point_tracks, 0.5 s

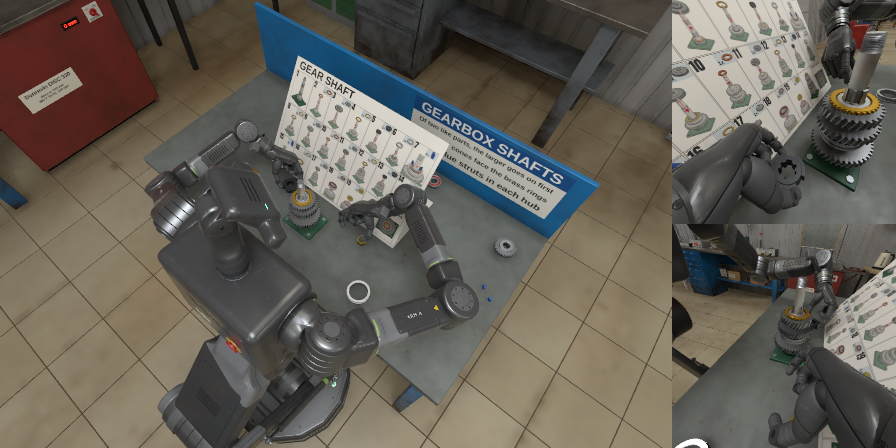R 48 27 1199, -33 77 55, -76 -56 34, 39, tips 15 10 115, 15 84 116, 6 44 74, -10 40 66, -21 40 59. L -152 -137 1335, 12 86 50, -98 20 -10, 32, tips 14 -13 124, 15 -76 125, 6 -44 63, -10 -42 57, -22 -41 51. Base. Camera 1924, -1 -51 -86
0: (365.6, 199.9, 1.133)
1: (358.4, 237.4, 1.189)
2: (343.4, 226.3, 1.209)
3: (0.015, 0.010, 0.115)
4: (0.015, 0.084, 0.116)
5: (0.006, 0.044, 0.074)
6: (-0.010, 0.040, 0.066)
7: (-0.021, 0.040, 0.059)
10: (283.1, 148.1, 1.275)
11: (282.1, 183.6, 1.332)
12: (297.4, 180.7, 1.338)
13: (0.014, -0.013, 0.124)
14: (0.015, -0.076, 0.125)
15: (0.006, -0.044, 0.063)
16: (-0.010, -0.042, 0.057)
17: (-0.022, -0.041, 0.051)
base: (0.000, 0.000, 0.000)

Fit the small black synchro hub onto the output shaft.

0: (365.6, 199.9, 1.134)
1: (358.4, 237.4, 1.189)
2: (343.4, 226.4, 1.209)
10: (287.6, 127.9, 1.145)
11: (284.7, 167.2, 1.204)
12: (297.0, 166.9, 1.204)
13: (0.017, -0.036, 0.120)
14: (0.017, -0.053, 0.120)
16: (-0.011, -0.042, 0.056)
17: (-0.022, -0.042, 0.051)
